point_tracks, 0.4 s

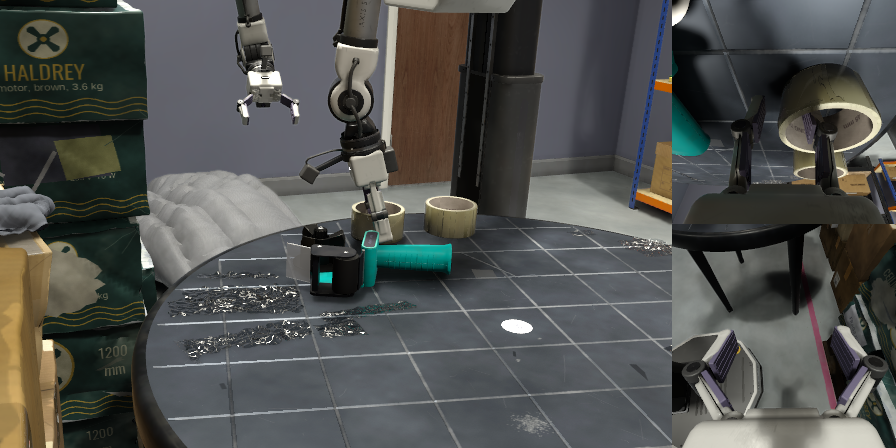R -139 -221 1628, 20 78 -59, -96 5 -26, 96. L 72 7 1231, 23 92 32, -11 -30 95, 40. Camera 1149, 3 -95 -32
0: (262.4, 82.5, 1.698)
1: (296.9, 119.7, 1.642)
2: (243.5, 120.6, 1.613)
10: (363.7, 157.3, 1.193)
11: (376.6, 221.9, 1.260)
12: (382.6, 233.2, 1.202)

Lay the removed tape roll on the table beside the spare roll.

0: (262.6, 82.5, 1.699)
1: (297.0, 119.7, 1.643)
2: (243.7, 120.5, 1.613)
10: (364.7, 152.9, 1.190)
11: (377.4, 217.9, 1.257)
12: (383.5, 229.1, 1.200)
